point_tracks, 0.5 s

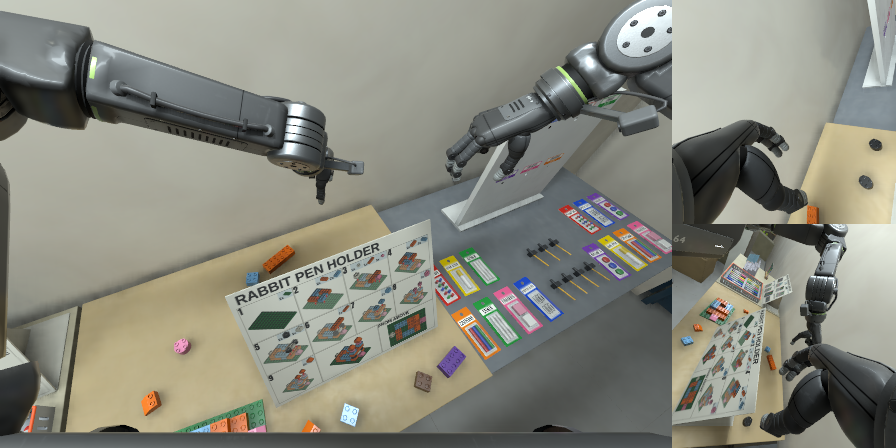R 218 -77 416, 0 62 79, -100 -5 4, 51, tips 13 8 105, 20 71 105, 6 71 105, -8 34 55, -18 33 50. L -24 -73 537, 0 62 79, -13 78 -61, 51, tips 13 -7 104, 20 -72 105, 6 -71 105, -8 -34 55, -18 -32 50. Base. Head 0 52. Camera 702, 0 -62 -79
0: (518.5, 95.6, 0.322)
1: (500.3, 173.7, 0.415)
2: (453.2, 171.7, 0.417)
3: (0.013, 0.008, 0.105)
4: (0.020, 0.071, 0.105)
5: (0.006, 0.071, 0.105)
6: (-0.008, 0.034, 0.055)
7: (-0.018, 0.033, 0.050)
10: (320.2, 133.2, 0.443)
11: (320.2, 199.4, 0.515)
12: (325.7, 174.4, 0.559)
13: (0.013, -0.007, 0.104)
14: (0.020, -0.072, 0.105)
15: (0.006, -0.071, 0.105)
16: (-0.008, -0.034, 0.055)
17: (-0.018, -0.032, 0.050)
base: (0.000, 0.000, 0.000)
head: (0.000, 0.900)

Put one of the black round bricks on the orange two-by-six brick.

0: (519.9, 95.8, 0.321)
1: (501.4, 174.1, 0.414)
2: (454.0, 172.0, 0.416)
4: (0.020, 0.072, 0.105)
6: (-0.008, 0.034, 0.056)
7: (-0.018, 0.033, 0.049)
10: (320.6, 133.3, 0.442)
11: (320.5, 199.6, 0.514)
12: (326.0, 174.4, 0.558)
13: (0.012, -0.007, 0.104)
15: (0.006, -0.072, 0.105)
17: (-0.017, -0.032, 0.049)
base: (0.045, 0.018, -0.125)
head: (0.003, 0.903)
